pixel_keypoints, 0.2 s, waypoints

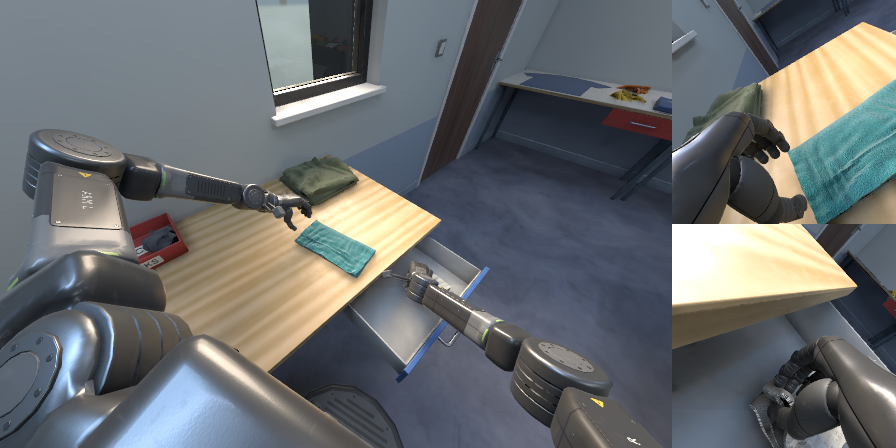R 276 209 836, 6 58 81, 39 -76 52, 19, tips 15 30 124, 21 63 125, 4 63 125, -13 64 121, -27 66 109. L -121 -11 780, 21 64 74, -63 67 -40, 52, tips 15 -13 124, 21 -80 125, 4 -80 125, -13 -80 121, -27 -83 109. Base. Head 28 45. Camera 1441, 0 -69 -72

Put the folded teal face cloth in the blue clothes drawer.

R580561499570592493574574501t500496500i500504500m500504500r500504500l500504500 L452456500456506497472483503t500500500i500500500m500500500r500500500l500500500 B500500500
